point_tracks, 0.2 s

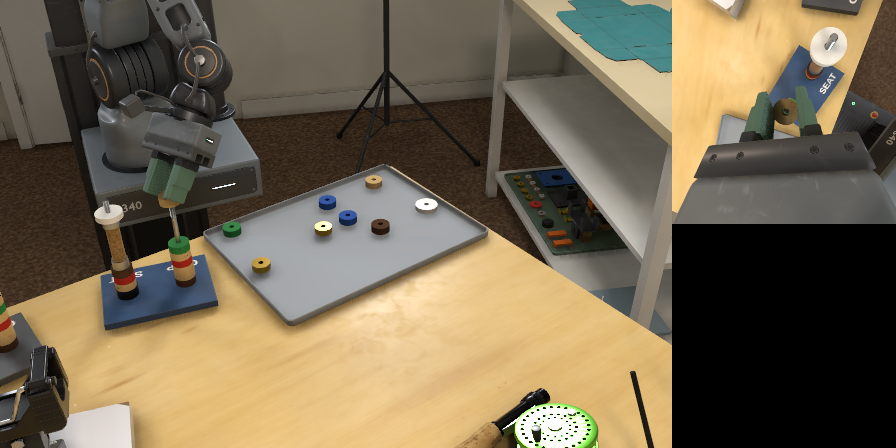R -248 -49 1091, -31 95 -4, -85 -26 46, 29. Base. Camera 729, -4 -84 -55
0: (190.4, 111.3, 1.096)
1: (177.2, 193.1, 1.080)
2: (152.3, 185.3, 1.102)
base: (0.000, 0.000, 0.000)

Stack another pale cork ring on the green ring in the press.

0: (190.9, 114.4, 1.098)
1: (176.2, 195.6, 1.084)
2: (154.3, 188.7, 1.104)
